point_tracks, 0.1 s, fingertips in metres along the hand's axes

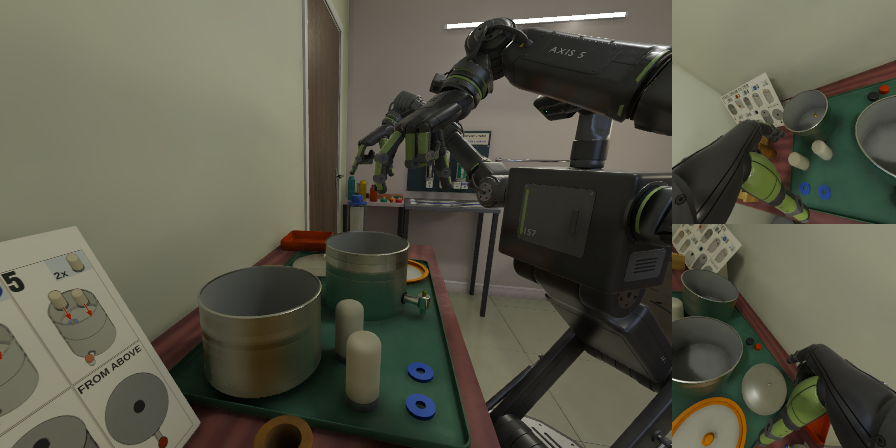R 103 -151 866, -3 99 17, -97 0 -22, 72, tips 15 -12 123, 16 105 124, 6 43 75, -10 40 66, -21 39 60. L 124 -63 472, -1 97 23, 96 -6 28, 96, tips 15 12 123, 23 -106 124, 6 -106 125, -10 -40 66, -21 -39 60. Base. Camera 359, 1 -97 -23
0: (373.0, 127.6, 0.846)
1: (385.6, 171.3, 0.876)
2: (355.4, 170.2, 0.856)
3 thumb: (0.015, -0.012, 0.123)
4 index: (0.016, 0.105, 0.124)
5 middle: (0.006, 0.043, 0.075)
6 ring: (-0.010, 0.040, 0.066)
7 little: (-0.021, 0.039, 0.060)
10: (419.1, 101.4, 0.445)
11: (445.1, 182.0, 0.488)
12: (379.7, 183.4, 0.456)
13 thumb: (0.015, 0.012, 0.123)
14 index: (0.023, -0.106, 0.124)
15 middle: (0.006, -0.106, 0.125)
16 ring: (-0.010, -0.040, 0.066)
17 little: (-0.021, -0.039, 0.060)
base: (0.000, 0.000, 0.000)

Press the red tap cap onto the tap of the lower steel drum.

0: (369.4, 127.6, 0.884)
1: (381.2, 169.8, 0.907)
2: (351.9, 167.8, 0.890)
4 index: (0.016, 0.106, 0.124)
7 little: (-0.021, 0.038, 0.059)
10: (418.6, 101.5, 0.445)
11: (444.6, 182.0, 0.489)
12: (379.3, 183.4, 0.457)
